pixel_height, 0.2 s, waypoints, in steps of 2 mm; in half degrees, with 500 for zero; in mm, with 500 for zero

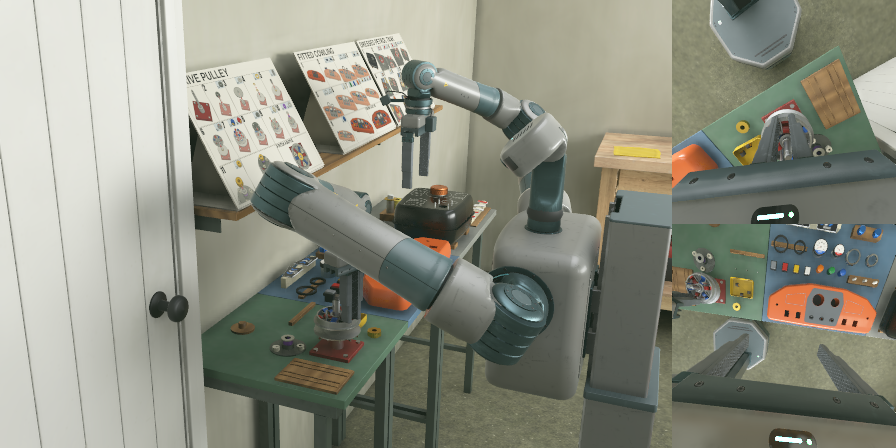R 206 478 1846, 0 100 0, 40 0 92, 128. L 37 725 1547, 0 100 0, -72 0 -70, 18. Camera 1632, 0 31 95, 100 0 0

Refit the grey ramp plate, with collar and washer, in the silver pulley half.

R415176577500500500500 L350314453
